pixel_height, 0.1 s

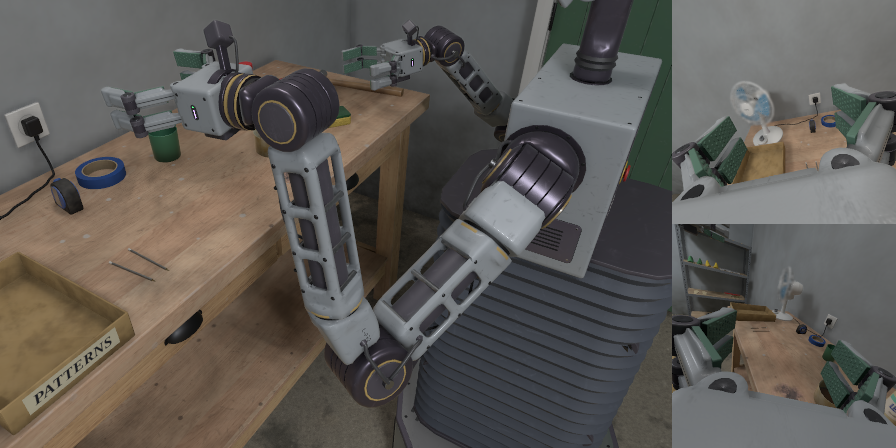R 43 422 1134, -88 7 -47, -47 4 88, 112. L -243 267 660, -86 8 50, 49 -7 87, 112. Camera 845, 0 59 80, 100 0 0

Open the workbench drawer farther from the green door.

R355069423500500500500 L146108548505507503472
